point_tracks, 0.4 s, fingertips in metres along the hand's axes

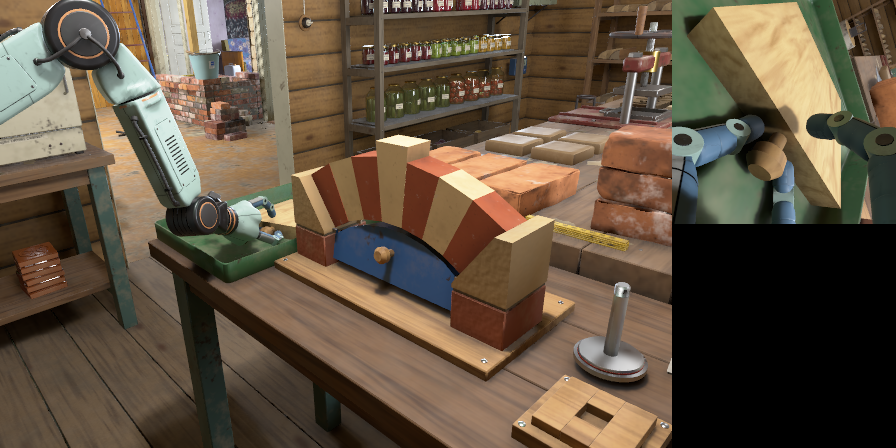R -155 6 1182, 45 8 89, 84 -37 -39, 39, tips 0 -26 146, 24 14 146, -24 14 146. Base. Camera 454, -4 -93 -37
0: (235.6, 221.3, 1.075)
1: (257.8, 230.1, 1.193)
2: (278.0, 220.6, 1.170)
3 thumb: (0.000, -0.026, 0.146)
4 index: (0.024, 0.014, 0.146)
5 middle: (-0.024, 0.014, 0.146)
base: (0.000, 0.000, 0.000)

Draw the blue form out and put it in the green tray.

0: (235.3, 220.5, 1.074)
1: (257.7, 229.4, 1.192)
2: (277.7, 220.0, 1.169)
4 index: (0.024, 0.014, 0.147)
5 middle: (-0.024, 0.013, 0.147)
